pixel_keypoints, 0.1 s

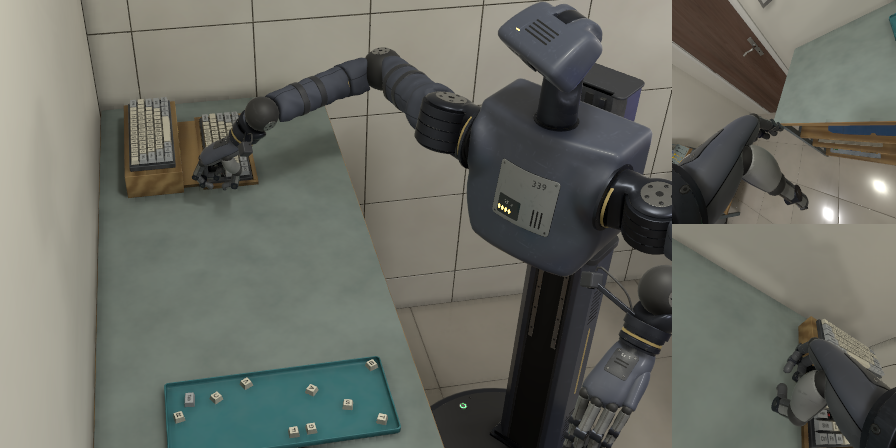R -264 -77 2126, -1 79 61, -99 -7 8, 8, tips 18 30 107, 18 64 108, 6 43 74, -10 40 66, -21 39 59. L 374 288 1378, -1 80 61, 68 -44 59, 96, tips 15 12 123, 21 -106 124, 4 -106 125, -13 -107 122, -28 -104 102. Base. Camera 1284, 1 -80 -61

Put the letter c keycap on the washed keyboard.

R378400479389470479374468480t499499500i500499500m500500500r500500500l500500500 L769707500 B500500500
